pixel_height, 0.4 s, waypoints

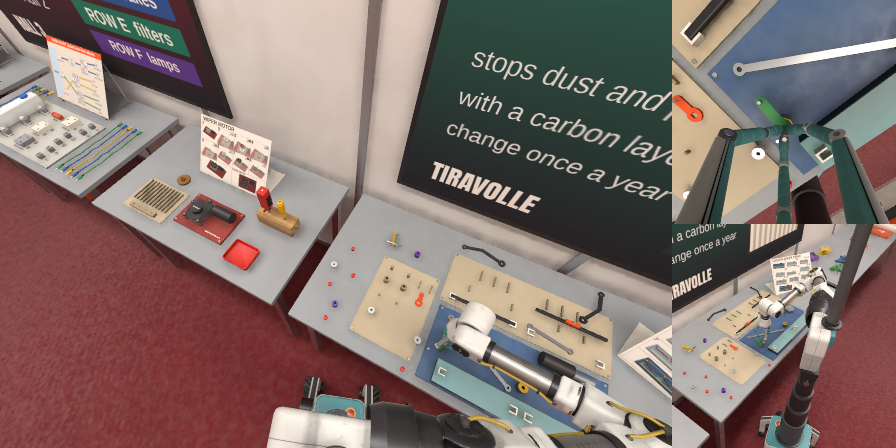R 379 1120 234, 0 100 -1, -14 -1 -99, 5, tips 0 -8 199, 8 5 199, -8 5 199. Base. Camera 1179, 0 83 55, 100 1 0

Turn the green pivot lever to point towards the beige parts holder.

R444343059500500500501t500499500i501501500m499500500 B500500500
